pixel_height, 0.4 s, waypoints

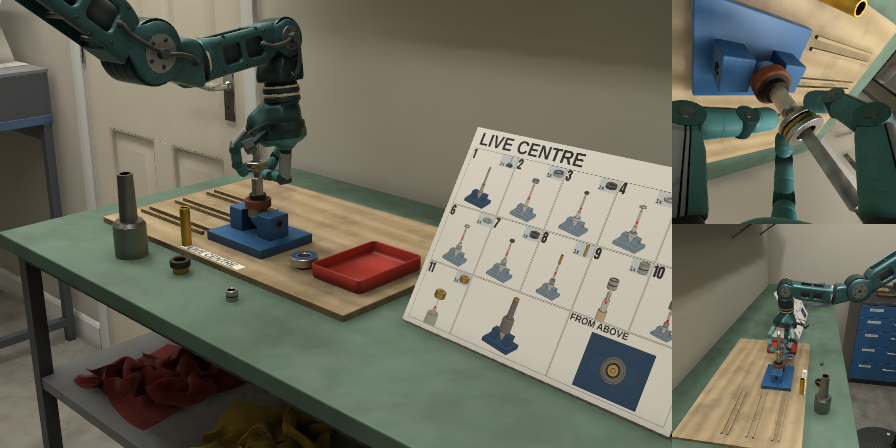R -133 409 1479, -30 85 44, -48 -53 70, 32, tips 0 -14 136, 25 14 153, -26 15 154. Camera 552, 0 32 95, 100 1 0

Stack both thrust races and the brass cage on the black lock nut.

R257105259500453500486t500500500i492495497m509495497
